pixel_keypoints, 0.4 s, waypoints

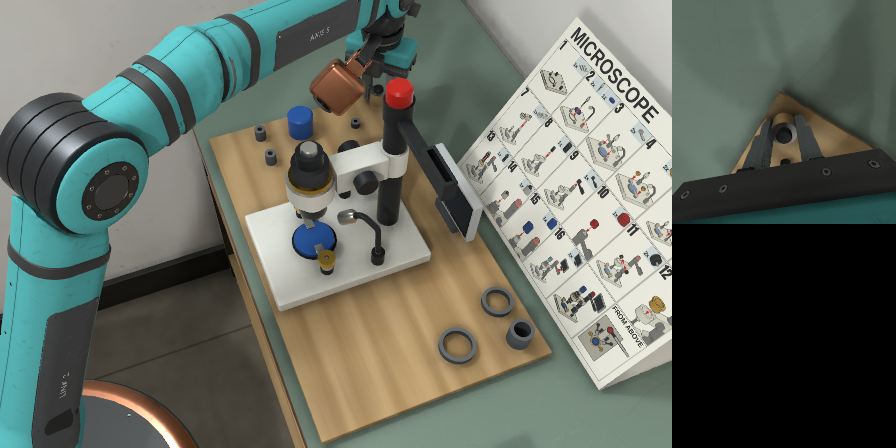R 75 -232 1179, 1 57 82, 91 33 -24, 29. Camera 864, -1 -57 -82

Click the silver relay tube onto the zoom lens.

R541178430533266433545271438
